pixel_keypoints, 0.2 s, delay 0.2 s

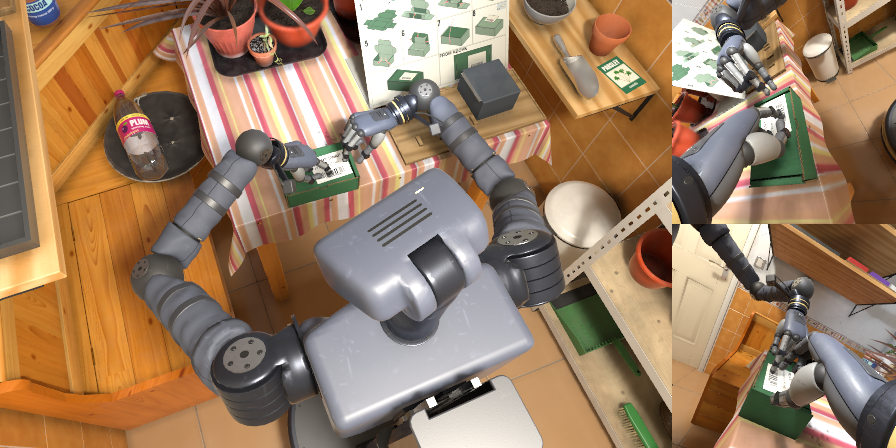R 36 -156 1206, -48 70 53, -77 -5 -64, 27, tips 9 11 126, 16 62 125, 6 44 74, -10 40 66, -21 39 60. L -78 -100 1211, -5 46 88, -83 48 -30, 0, tips 33 -78 95, 29 -112 120, 5 -41 64, -10 -37 59, -22 -38 55. Base. Camera 1880, 0 -43 -90

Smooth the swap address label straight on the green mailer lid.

R571333469543394468535390478t506520499i499499500m500500500r500500500l500500500 L461368520458416518465410518t500500500i499503501m500500500r500500500l500500501 B500500500
